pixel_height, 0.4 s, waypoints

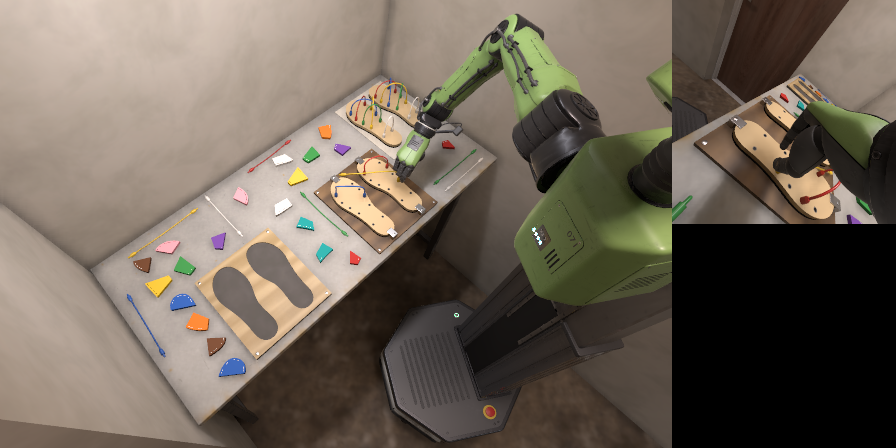R 222 1034 752, -12 99 -10, -59 -15 -79, 7, tips 15 31 124, 15 63 126, 6 44 74, -10 40 66. Base. Camera 1105, 1 87 49, 100 -1 0

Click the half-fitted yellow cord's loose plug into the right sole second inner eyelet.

R410171104478492501501t501500500i500500500m500500499r500500500 B500500500
